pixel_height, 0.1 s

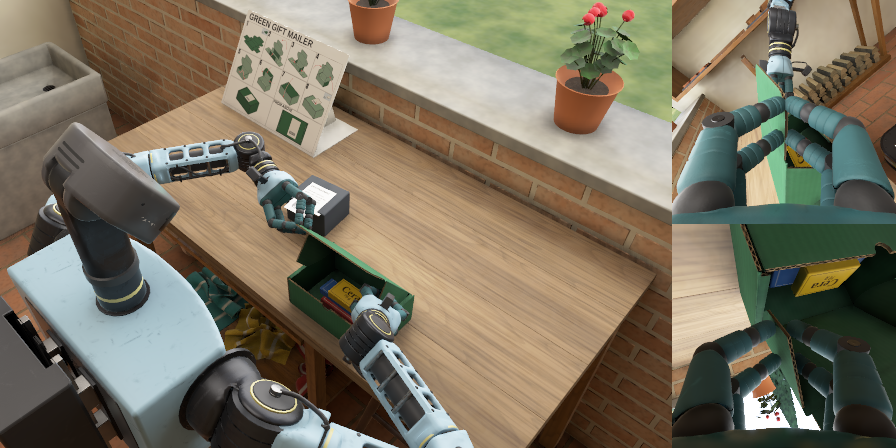R 83 917 734, 17 59 79, -83 -35 44, 8, tips 19 -15 128, 19 10 128, -19 13 129, -19 -11 128. L -73 815 854, 52 19 -83, -74 58 -33, 0, tips 19 8 127, 19 -6 127, -19 -7 127, -19 7 128. Base. Camera 1045, 0 69 72, 100 0 0

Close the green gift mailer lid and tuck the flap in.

R379306143500489502501t500501500i500500499m500501499r500500500 L298227226510501492500t500488494i500520488m500520488r500477485 B500500500
